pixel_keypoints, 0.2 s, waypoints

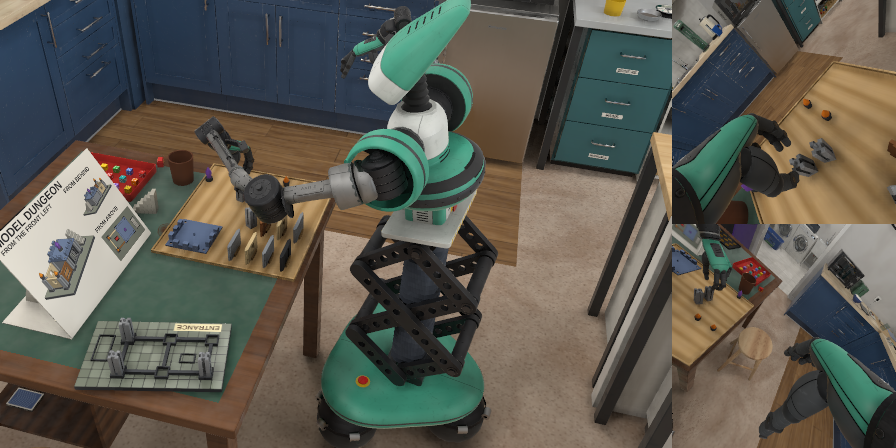R 82 -461 2088, -5 78 63, -97 -18 14, 96, tips 15 -12 123, 21 106 124, 4 106 125, -13 107 122, -28 104 102. L -289 -153 2016, -4 78 62, -51 52 -69, 37, tips 15 -21 125, 24 -72 125, 7 -73 125, -10 -40 66, -21 -39 60. Base. Camera 1255, 4 -78 -62

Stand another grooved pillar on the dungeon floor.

R528225500t500500500i500500500 L402382506398439505411424508t500500500i500499501m500500500l500500500 B500500500
